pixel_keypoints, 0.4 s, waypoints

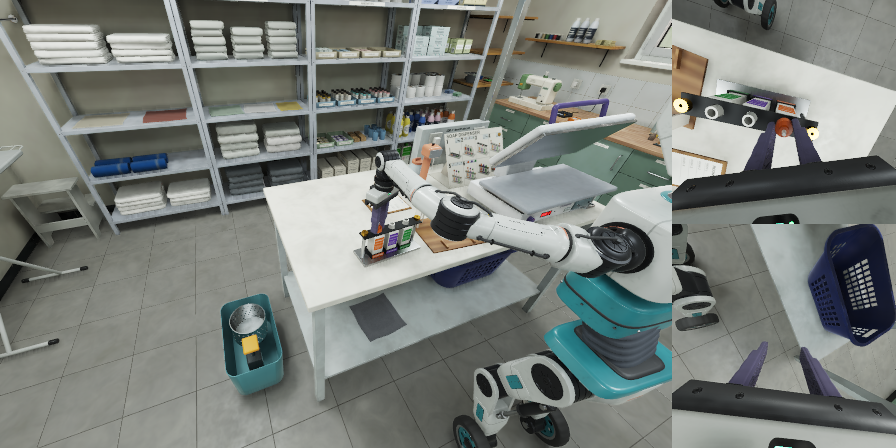R 1087 235 1191, -19 53 83, 19 -81 56, 60. L 150 12 1009, -3 79 61, -68 43 -59, 31. Base. Camera 1610, 3 -79 -61

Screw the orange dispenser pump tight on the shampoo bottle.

R781564500 L545462500535509497545498503 B500500500
